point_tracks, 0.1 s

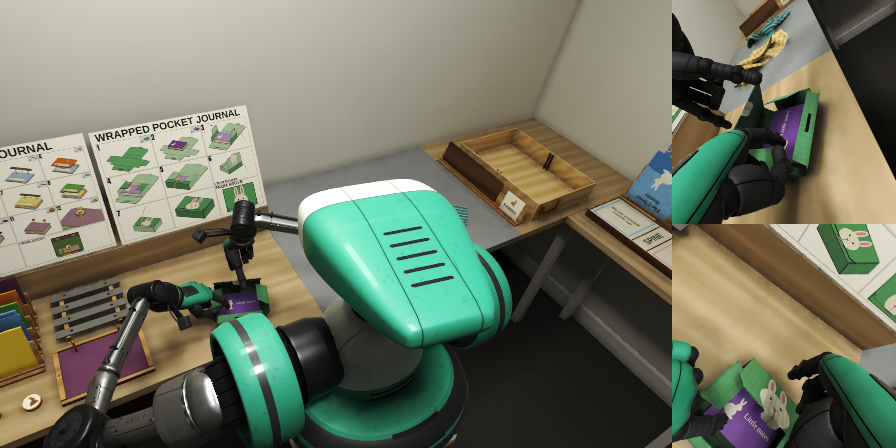R -256 135 1255, 7 92 39, -43 -32 84, 72, tips 15 -12 123, 15 106 124, 7 44 74, -10 40 66, -21 39 59. L -335 239 1227, -5 69 72, -67 51 -54, 0, tips 32 -78 95, 29 -110 122, 5 -40 64, -10 -38 59, -22 -38 54. Base. Camera 1066, 10 -74 -67
0: (229.5, 232.7, 1.208)
1: (241.5, 282.2, 1.216)
2: (232.3, 267.7, 1.293)
3: (0.015, -0.012, 0.123)
4: (0.015, 0.106, 0.124)
5: (0.007, 0.044, 0.074)
6: (-0.010, 0.040, 0.066)
7: (-0.021, 0.039, 0.059)
10: (195.9, 289.1, 1.140)
11: (200.2, 319.4, 1.221)
12: (206.6, 314.5, 1.232)
13: (0.032, -0.078, 0.095)
14: (0.029, -0.110, 0.122)
15: (0.005, -0.040, 0.064)
16: (-0.010, -0.038, 0.059)
17: (-0.022, -0.038, 0.054)
base: (0.000, 0.000, 0.000)

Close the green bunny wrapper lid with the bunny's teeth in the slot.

0: (229.6, 231.4, 1.211)
1: (241.1, 280.0, 1.222)
2: (232.8, 267.0, 1.292)
3: (0.015, -0.002, 0.125)
4: (0.015, 0.095, 0.126)
10: (196.7, 289.0, 1.136)
11: (200.3, 318.7, 1.219)
12: (206.7, 313.9, 1.229)
17: (-0.021, -0.038, 0.054)
